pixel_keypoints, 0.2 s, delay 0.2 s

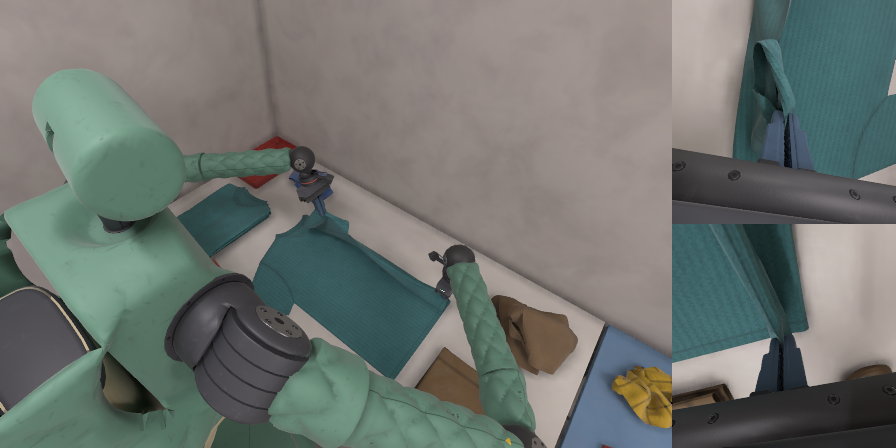R 364 236 1210, 5 64 76, 66 -60 46, 2. L -50 -44 1316, 30 82 49, -66 55 -51, 3. Base. Camera 1124, 0 -68 -73

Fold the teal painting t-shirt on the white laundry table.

R622560508613593508615589504 L484407515496453508498451504 B500500500
